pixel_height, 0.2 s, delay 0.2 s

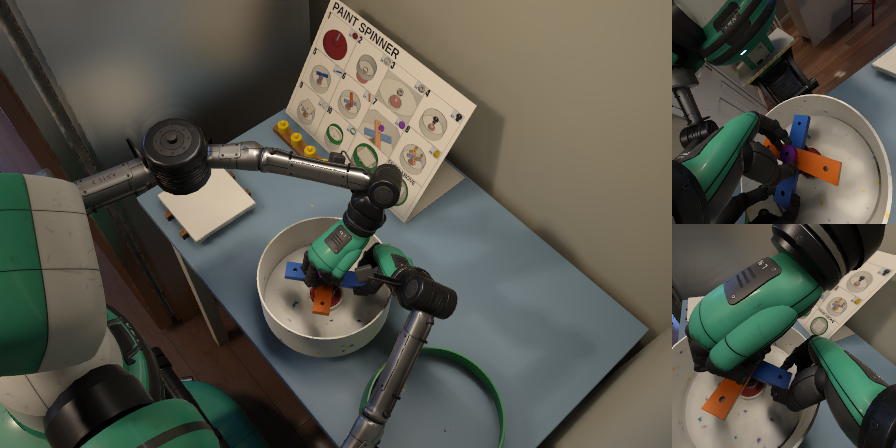R 51 979 498, -47 88 4, 8 -1 100, 14, tips 16 26 124, 15 65 126, 7 45 63, -10 42 56, -22 42 51. L -10 954 502, -1 100 3, 79 -1 61, 24, tips 14 -27 125, 23 -66 125, 6 -65 125, -10 -43 56, -22 -42 51. Base. Camera 1096, 1 85 53, 100 -1 0

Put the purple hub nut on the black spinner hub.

R358278116500500500487t501521494i503480494m500500500r500500500l501500500 L325269143500407498512t501506500i500493501m500492500r500502503l500501502 B500500500
